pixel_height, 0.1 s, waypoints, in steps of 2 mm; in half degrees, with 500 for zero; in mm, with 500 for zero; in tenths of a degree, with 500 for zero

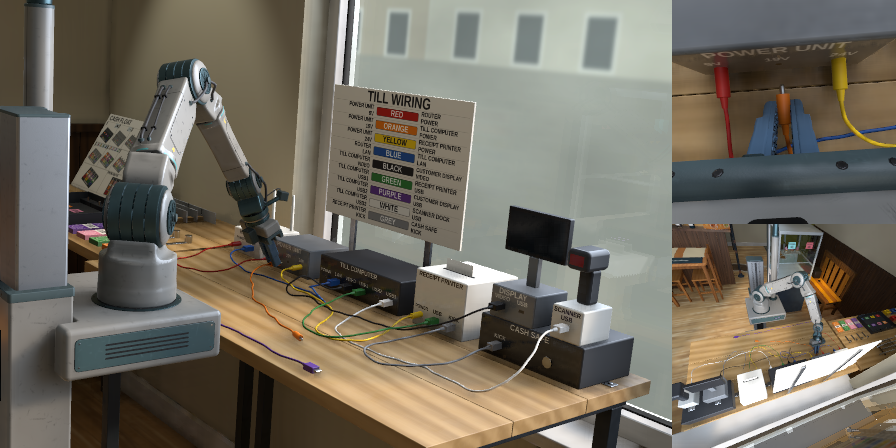R -117 552 2273, 35 89 29, 63 0 -77, 12. Base. Camera 1410, 1 19 98, 100 -7 0

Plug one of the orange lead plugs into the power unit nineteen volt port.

R276259429501500498488 B500500500
